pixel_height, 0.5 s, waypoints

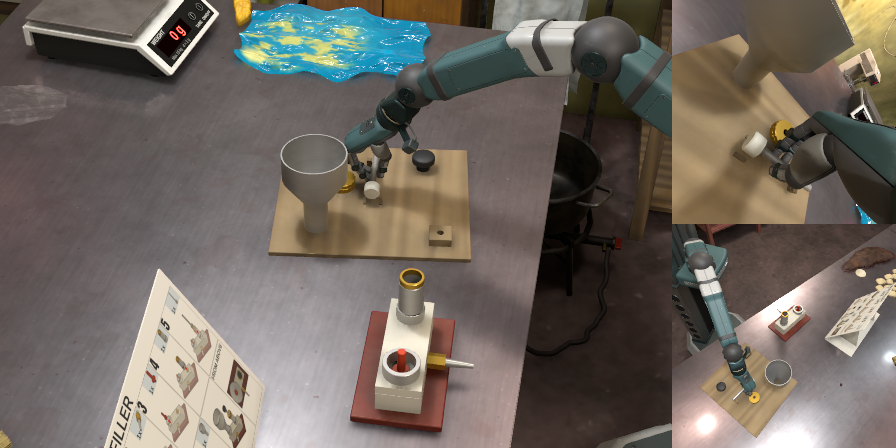R 54 1287 1650, 19 97 16, -96 16 23, 7, tips 15 35 124, 24 55 125, 6 58 124. Base. Camera 1334, -1 65 76, 100 1 0

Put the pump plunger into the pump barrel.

R384161084506495504493t502516495i497490496m500493497 B500500500
